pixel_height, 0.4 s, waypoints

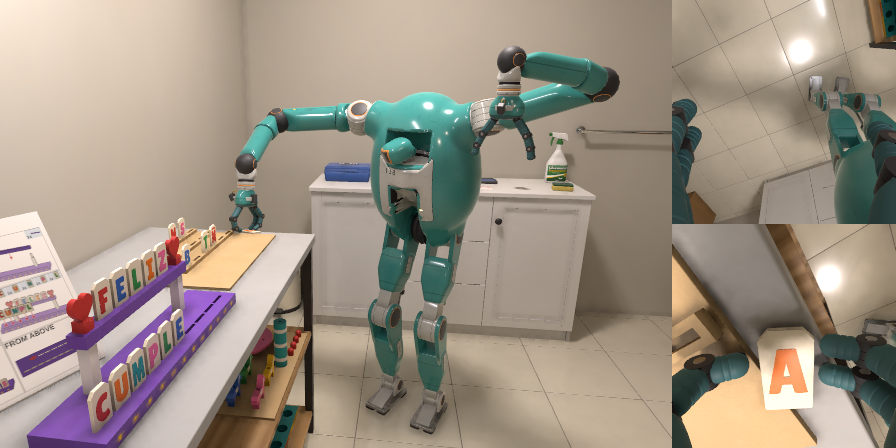R -312 481 1592, -1 99 -15, 56 13 82, 48, tips 0 -33 130, 12 32 131, -12 32 131. L 452 162 1290, 0 100 0, -83 0 55, 126, tips 0 75 145, 12 -74 147, -12 -74 147. Base. Camera 488, 0 27 96, 100 0 0

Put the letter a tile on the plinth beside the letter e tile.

R245231007500500500491t500504499i500495499m500495499 L502151325 B500500500
